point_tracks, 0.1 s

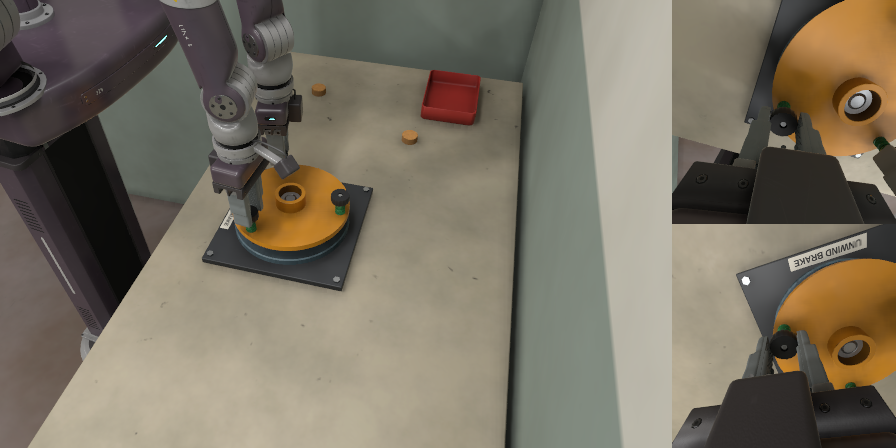R -143 -22 893, 0 69 72, 35 -68 65, 30. L -103 -131 998, 0 69 73, -6 72 -69, 31. Base. Camera 737, 0 -69 -73
0: (238.3, 151.9, 0.807)
1: (240.5, 219.9, 0.877)
2: (254.5, 199.6, 0.910)
10: (272.7, 94.5, 0.910)
11: (276.5, 160.0, 0.980)
12: (280.2, 142.4, 1.015)
base: (0.000, 0.000, 0.000)

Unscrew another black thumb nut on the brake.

0: (238.1, 152.0, 0.808)
1: (244.4, 213.7, 0.888)
2: (250.2, 205.4, 0.901)
10: (272.0, 94.7, 0.910)
11: (276.8, 154.9, 0.990)
12: (278.4, 147.5, 1.004)
